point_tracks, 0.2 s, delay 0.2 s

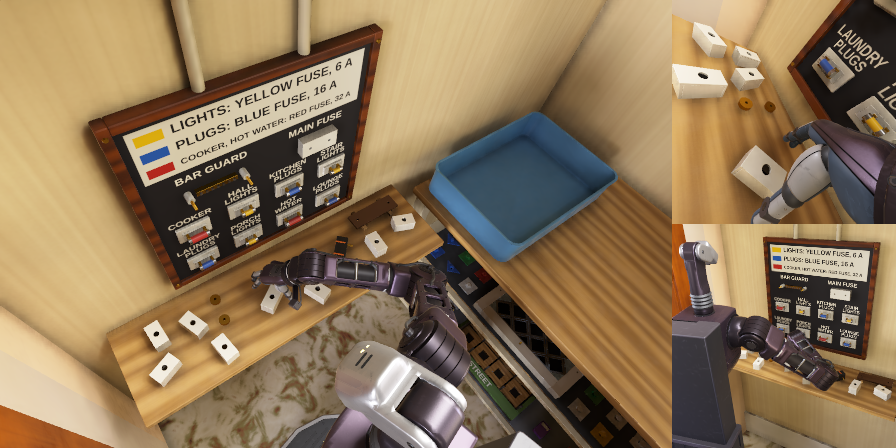R -162 171 1131, -8 55 83, -93 -33 13, 81, tips 12 -11 103, 20 90 104, 5 90 105, -9 34 55, -18 33 50. Base. Camera 1906, 8 -55 -83
0: (269.8, 268.0, 1.031)
1: (290.0, 296.5, 1.124)
2: (254.2, 282.7, 1.137)
3: (0.012, -0.011, 0.103)
4: (0.020, 0.090, 0.104)
5: (0.005, 0.090, 0.105)
6: (-0.009, 0.034, 0.055)
7: (-0.018, 0.033, 0.050)
base: (0.000, 0.000, 0.000)

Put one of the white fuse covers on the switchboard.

0: (269.0, 271.8, 1.038)
1: (288.4, 299.6, 1.132)
2: (254.3, 286.3, 1.144)
3: (0.012, -0.004, 0.105)
4: (0.020, 0.082, 0.106)
5: (0.005, 0.085, 0.105)
